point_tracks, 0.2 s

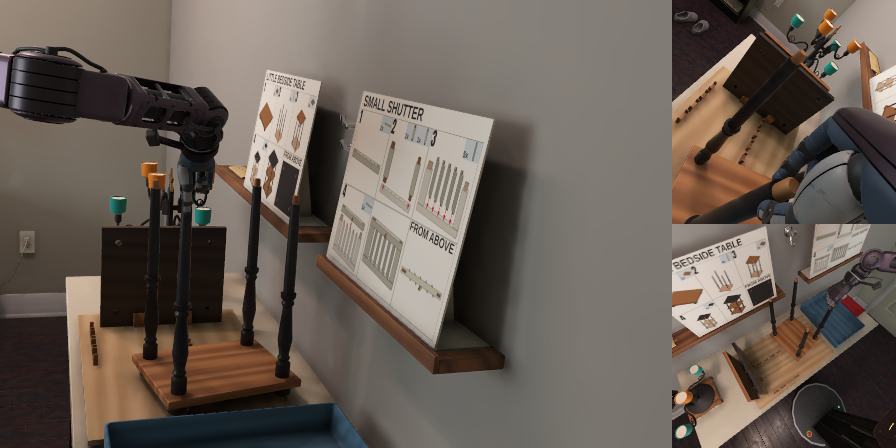R -264 -30 1310, -9 97 22, -25 -23 94, 6, tips 12 26 104, 13 52 105, 5 37 59, -8 34 52, -17 33 47. Base. Camera 707, 9 -97 -23
0: (188.4, 137.9, 1.284)
1: (185.7, 207.3, 1.297)
2: (184.7, 204.2, 1.322)
3: (0.012, 0.026, 0.104)
4: (0.013, 0.052, 0.105)
5: (0.005, 0.037, 0.059)
6: (-0.008, 0.034, 0.052)
7: (-0.017, 0.033, 0.047)
base: (0.000, 0.000, 0.000)

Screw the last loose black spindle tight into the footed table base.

0: (188.5, 137.9, 1.283)
1: (183.0, 206.8, 1.299)
2: (187.6, 204.8, 1.319)
3: (0.014, 0.038, 0.100)
4: (0.015, 0.039, 0.101)
5: (0.005, 0.037, 0.057)
6: (-0.008, 0.034, 0.051)
7: (-0.017, 0.033, 0.045)
